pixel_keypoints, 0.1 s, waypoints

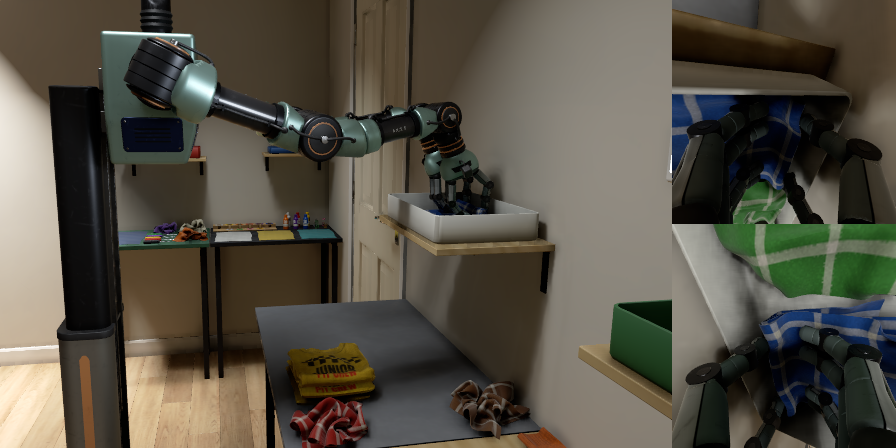R 328 -36 1414, 39 87 31, -91 41 0, 31, tips 0 -25 145, 12 23 146, -12 23 147. L 308 -53 1505, 41 89 18, 87 -45 23, 31, tips 0 25 145, 12 -23 146, -12 -24 147. Base. Camera 1413, 1 -98 -18

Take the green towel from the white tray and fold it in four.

R621401499646463499626476499t500499500i500500500m500500500 L602397499630454500611469499t500501500i500499500m500499500 B499500500
